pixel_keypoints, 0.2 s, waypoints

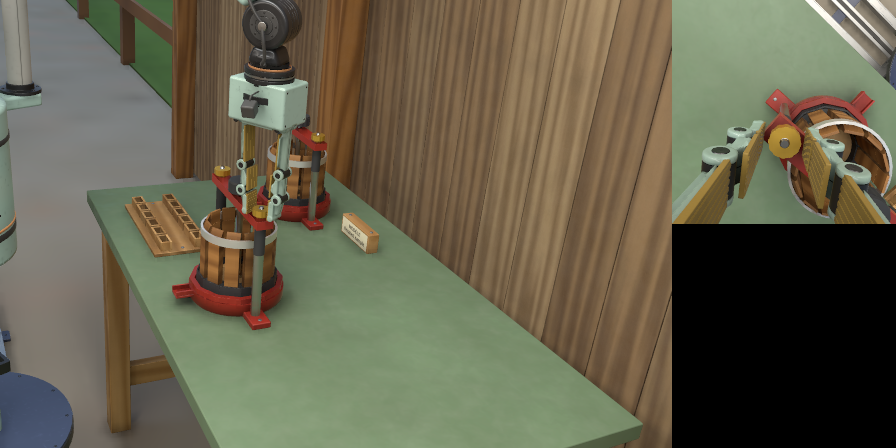R -140 -39 1480, -9 91 41, -87 -28 42, 43. Base. Camera 832, 9 -91 -40

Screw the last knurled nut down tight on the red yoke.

R429378500442471507410464494 B500500500
